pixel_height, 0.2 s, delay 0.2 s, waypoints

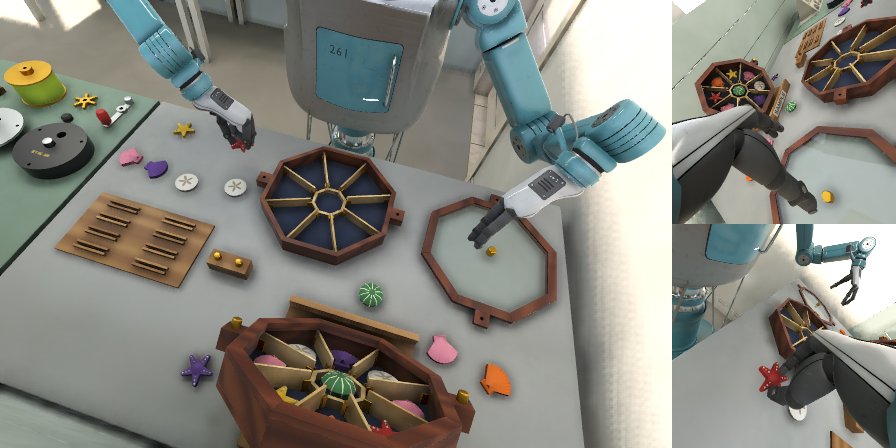R -182 564 579, 0 100 0, 95 0 -31, 11, tips 15 28 124, 15 65 126, 6 44 67. L 336 495 330, 0 100 0, 87 0 50, 96, tips 15 12 123, 21 -106 124, 4 -106 125. Base. Camera 629, 6 84 54, 100 -7 0

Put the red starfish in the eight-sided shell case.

R269157085500541500489t500505499i501494499m500500500 L498225131 B500500500
